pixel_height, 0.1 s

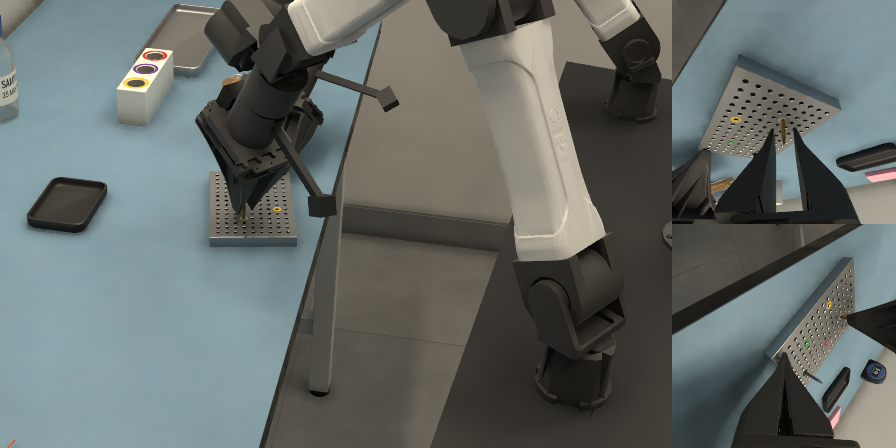R -24 694 1221, -38 70 -60, -37 -71 -59, 0. L -65 680 1106, -33 87 37, -74 0 -68, 18. Camera 717, 3 54 84, 100 -6 0

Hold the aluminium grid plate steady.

R283165023498499502501 L244204034
